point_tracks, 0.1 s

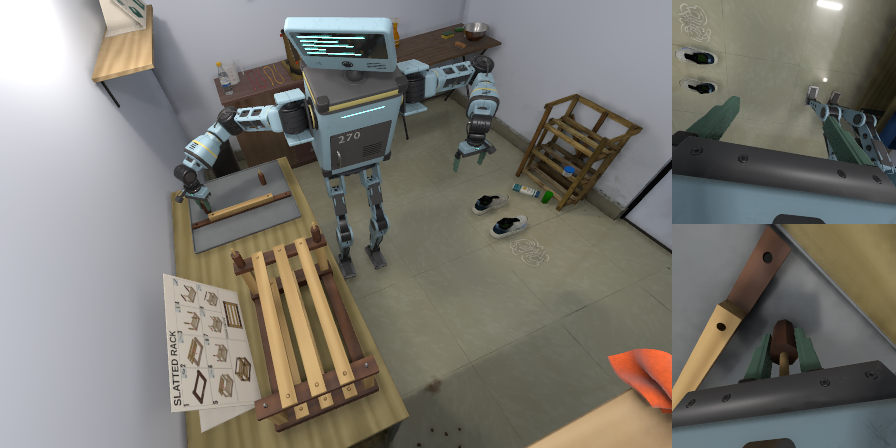R -628 -82 1492, 8 62 78, -96 -17 24, 29. L 581 -260 1372, 9 63 77, -95 28 -12, 110. Base. Camera 1084, -9 -63 -77
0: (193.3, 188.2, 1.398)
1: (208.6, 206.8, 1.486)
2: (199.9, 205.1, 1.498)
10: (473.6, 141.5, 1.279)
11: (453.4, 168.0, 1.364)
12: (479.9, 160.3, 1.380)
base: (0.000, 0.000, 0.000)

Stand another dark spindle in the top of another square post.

0: (192.2, 185.9, 1.388)
1: (205.0, 204.3, 1.479)
2: (201.4, 203.6, 1.483)
